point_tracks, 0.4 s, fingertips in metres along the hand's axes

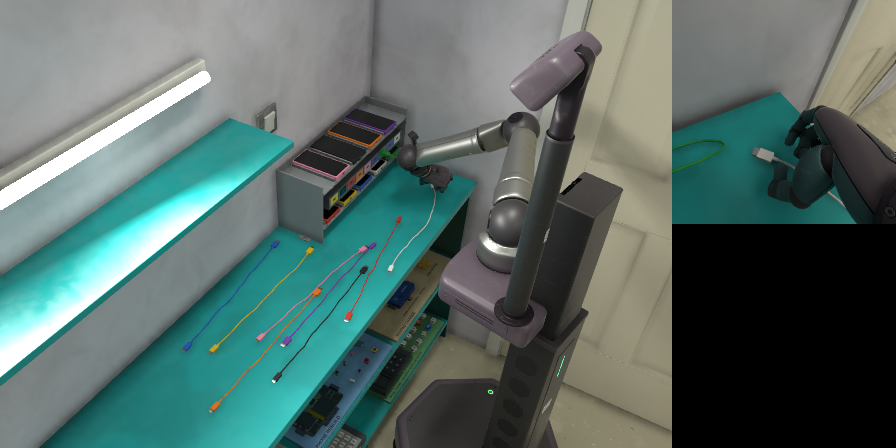R 326 -133 2237, -4 41 91, 100 -3 6, 14, tips 17 26 106, 17 68 107, 7 43 75, -10 40 66, -22 39 59. Base. Camera 2165, 1 -77 -64
0: (439.3, 165.4, 2.128)
1: (427.6, 183.1, 2.236)
2: (437.8, 182.8, 2.238)
3 thumb: (0.017, 0.026, 0.106)
4 index: (0.017, 0.068, 0.107)
5 middle: (0.007, 0.043, 0.075)
6 ring: (-0.010, 0.040, 0.066)
7 little: (-0.022, 0.039, 0.059)
base: (0.000, 0.000, 0.000)

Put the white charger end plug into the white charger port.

0: (438.8, 169.3, 2.167)
1: (427.2, 186.5, 2.275)
2: (437.2, 186.2, 2.277)
3 thumb: (0.017, 0.027, 0.106)
7 little: (-0.021, 0.039, 0.059)
